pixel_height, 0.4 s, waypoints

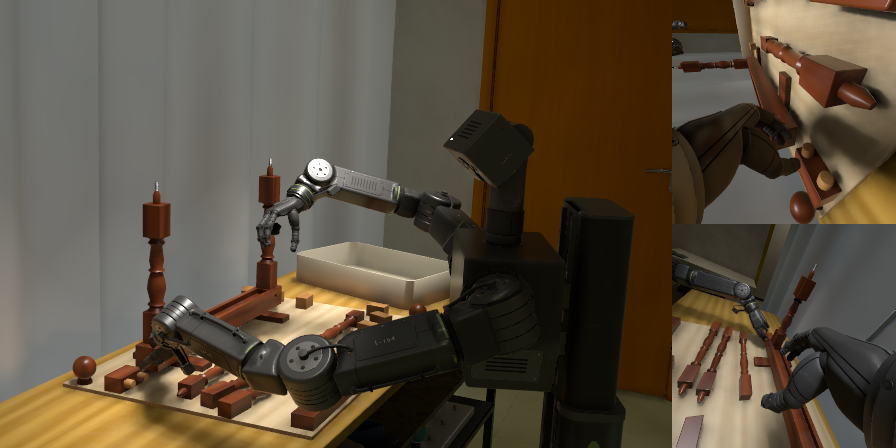R -105 421 1927, -2 92 -39, -80 -25 -54, 58, tips 13 4 104, 20 75 105, 5 75 105, -9 33 56, -18 33 50. L -331 599 1641, -69 67 28, -38 0 -92, 27, tips 13 -20 105, 20 -59 105, 5 -59 105, -8 -34 56, -18 -33 50. Base. Camera 658, 1 19 98, 100 -4 0

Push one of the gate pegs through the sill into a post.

R279244238500500500501t500499500i500501500m500500500r500500500l500500499 L149362059500500500499t500500500i500501500m500500500r500501500l500500500 B500500500
